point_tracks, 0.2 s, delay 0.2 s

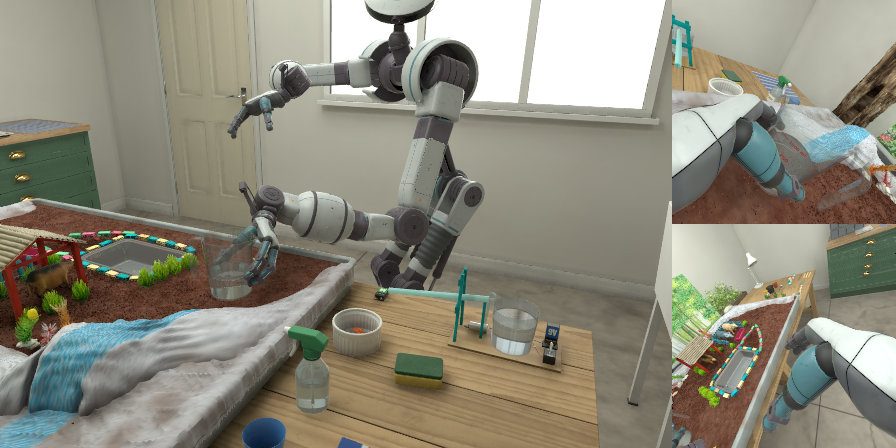R -287 -321 1643, -14 86 -48, -94 4 35, 119, tips 21 -14 152, 30 130 154, 6 130 155. L -242 107 1178, -58 68 -45, -75 -23 62, 103, tips 22 7 153, 30 -117 155, 6 -115 154. Camera 1381, 0 -94 -35
0: (257.7, 101.3, 1.700)
1: (268.1, 125.5, 1.618)
2: (232.0, 129.9, 1.667)
3: (0.021, -0.014, 0.152)
4: (0.030, 0.130, 0.154)
5: (0.006, 0.130, 0.155)
10: (267.0, 233.1, 1.232)
11: (219.8, 260.2, 1.216)
12: (251.1, 274.8, 1.140)
13: (0.022, 0.007, 0.153)
14: (0.030, -0.117, 0.155)
15: (0.006, -0.115, 0.154)

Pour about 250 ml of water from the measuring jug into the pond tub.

0: (257.7, 101.3, 1.700)
1: (268.1, 125.6, 1.618)
2: (232.0, 129.9, 1.667)
10: (267.0, 233.1, 1.231)
11: (221.8, 261.2, 1.210)
12: (249.1, 273.7, 1.144)
13: (0.022, -0.022, 0.156)
14: (0.030, -0.101, 0.156)
15: (0.006, -0.104, 0.153)
